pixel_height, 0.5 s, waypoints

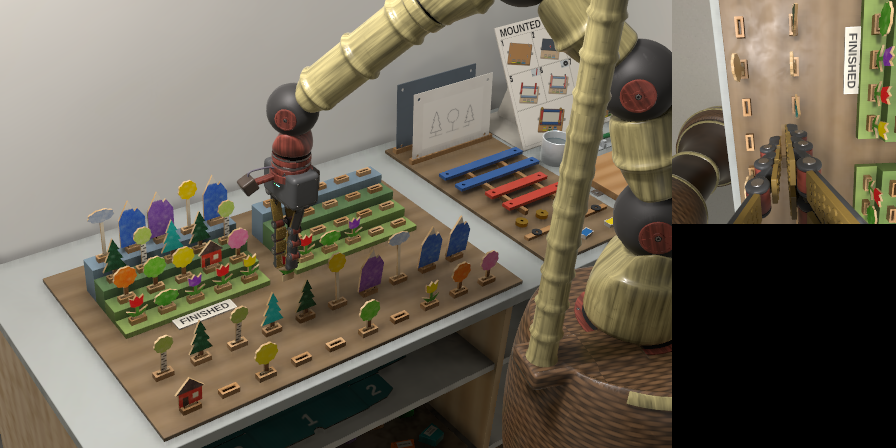R -42 976 1390, -1 100 -1, -58 0 82, 3. Base. Camera 1155, 2 55 84, 100 -4 0

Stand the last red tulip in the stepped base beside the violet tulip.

R342208172501500499497 B500500500
